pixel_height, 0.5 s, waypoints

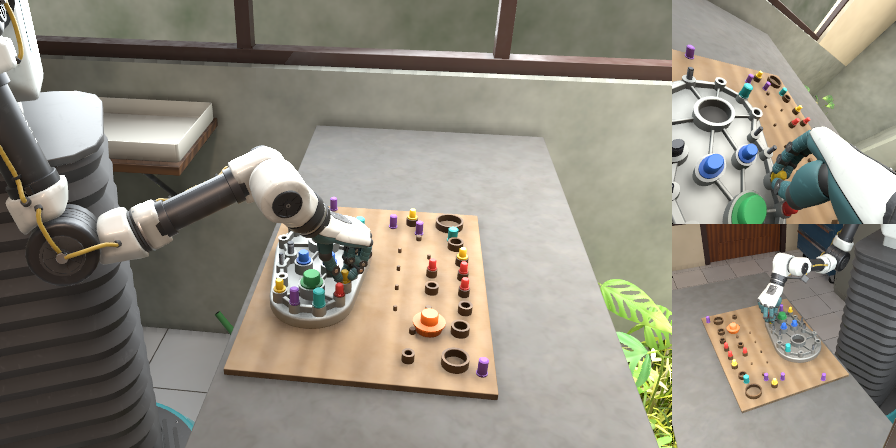R 17 617 902, 6 100 3, 86 -7 50, 3, tips 15 36 124, 24 53 124, 7 55 124, -10 43 56, -22 41 51. Base. Camera 687, 0 50 86, 100 0 0

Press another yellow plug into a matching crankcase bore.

R343272070500500502497t501519494i498494498m499491497r500500500l500500500
